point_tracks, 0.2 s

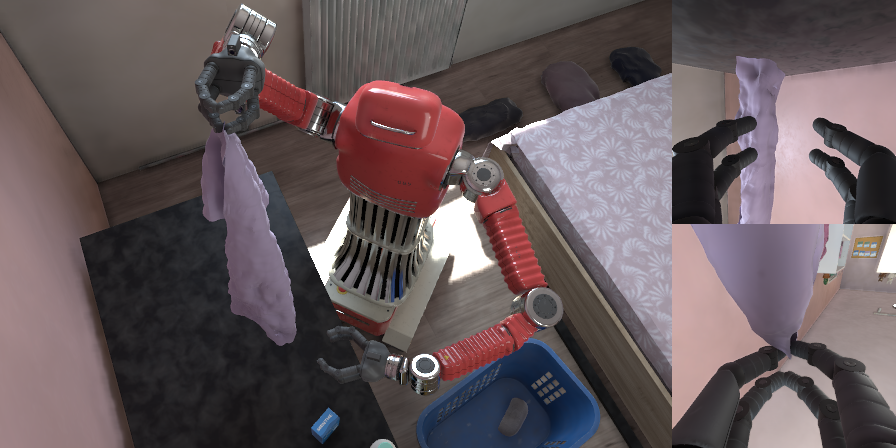R -168 -157 869, -9 73 -68, 100 9 -3, 0, tips 18 -1 147, 18 13 147, -18 5 148, -18 -5 148. L -16 306 1451, -94 -17 31, -30 84 -45, 56, tips 18 36 147, 18 -35 147, -18 -36 146, -18 35 147. Camera 2355, 2 -47 -88
0: (235.5, 68.5, 0.951)
1: (211.8, 113.6, 0.869)
2: (225.5, 114.8, 0.868)
3: (0.018, -0.001, 0.147)
4: (0.018, 0.013, 0.147)
5: (-0.018, 0.005, 0.148)
6: (-0.018, -0.005, 0.148)
10: (375.7, 361.5, 1.414)
11: (323.3, 364.3, 1.434)
12: (332.9, 335.1, 1.468)
13: (0.018, 0.036, 0.147)
14: (0.018, -0.035, 0.147)
15: (-0.018, -0.036, 0.146)
16: (-0.018, 0.035, 0.147)

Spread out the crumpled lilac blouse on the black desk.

0: (235.5, 68.5, 0.950)
1: (211.8, 113.6, 0.869)
2: (225.5, 114.8, 0.868)
3: (0.019, 0.025, 0.130)
4: (0.018, -0.025, 0.124)
5: (-0.018, -0.035, 0.119)
6: (-0.018, 0.035, 0.119)
10: (375.7, 361.4, 1.414)
11: (323.3, 364.3, 1.434)
12: (332.9, 335.1, 1.468)
14: (0.018, -0.036, 0.147)
15: (-0.018, -0.036, 0.147)
16: (-0.018, 0.036, 0.147)
